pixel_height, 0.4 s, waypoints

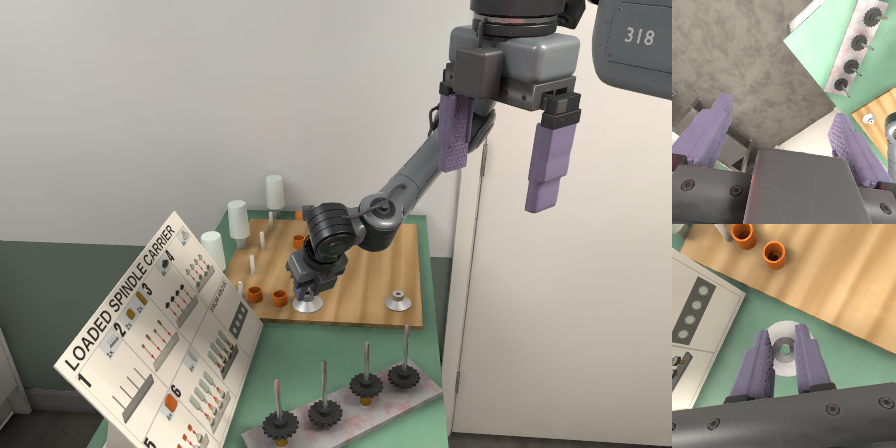R -65 610 872, -25 86 44, 87 0 49, 23. L 139 200 460, 0 100 0, -54 0 84, 94. Base. Camera 738, -1 47 88, 100 1 0

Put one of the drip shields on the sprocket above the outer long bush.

R289315172499482500489 L493174538 B500500500
